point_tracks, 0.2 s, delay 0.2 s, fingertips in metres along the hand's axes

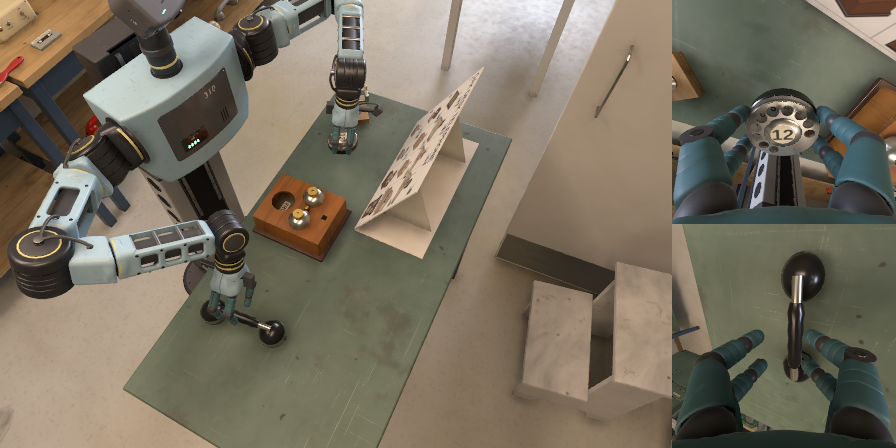R -226 185 1071, -8 77 64, 37 -57 74, 40, tips 19 -28 131, 19 28 131, -19 28 131, -19 -27 131. L 18 -229 1301, -7 53 85, -7 84 -53, 66, tips 19 40 131, 19 -42 131, -19 -42 131, -19 39 131. Base. Camera 1953, -5 -53 -85
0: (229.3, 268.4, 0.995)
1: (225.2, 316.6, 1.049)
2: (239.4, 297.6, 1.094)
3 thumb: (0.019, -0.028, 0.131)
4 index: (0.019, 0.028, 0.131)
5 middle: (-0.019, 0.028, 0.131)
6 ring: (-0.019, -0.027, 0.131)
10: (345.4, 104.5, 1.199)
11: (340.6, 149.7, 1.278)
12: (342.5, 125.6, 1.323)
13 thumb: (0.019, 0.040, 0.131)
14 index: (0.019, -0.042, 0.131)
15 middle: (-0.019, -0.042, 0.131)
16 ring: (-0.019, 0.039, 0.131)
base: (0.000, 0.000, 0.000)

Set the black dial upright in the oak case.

0: (229.6, 268.8, 0.995)
1: (225.4, 317.1, 1.049)
2: (239.7, 297.8, 1.094)
4 index: (0.019, 0.029, 0.131)
5 middle: (-0.019, 0.027, 0.131)
10: (324.9, 120.9, 1.120)
11: (318.8, 164.5, 1.205)
12: (326.0, 143.1, 1.241)
13 thumb: (0.018, 0.024, 0.128)
14 index: (0.019, -0.015, 0.127)
15 middle: (-0.019, -0.016, 0.127)
16 ring: (-0.019, 0.016, 0.127)
